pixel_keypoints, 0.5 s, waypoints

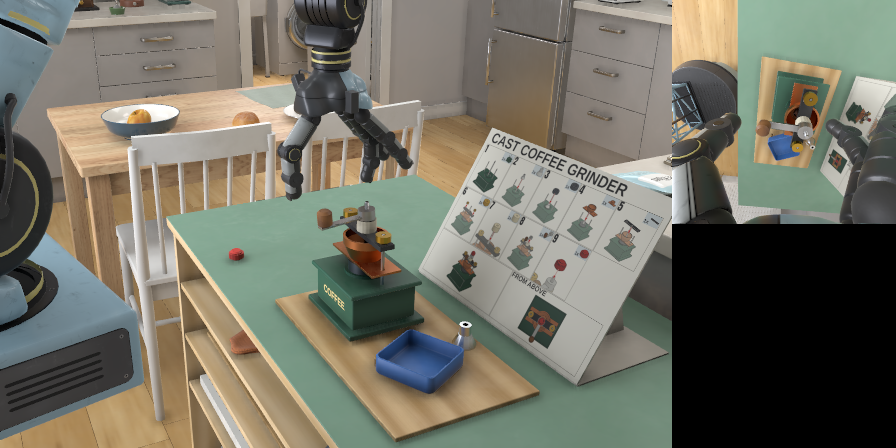R -7 -74 1225, 0 92 40, 84 -22 49, 114, tips 0 -70 176, 30 123 159, 0 67 178, -30 124 157. Camera 1445, 0 -92 -39

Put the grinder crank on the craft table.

R511327480470450483548430476t500500500i500502498m500500500r500500500
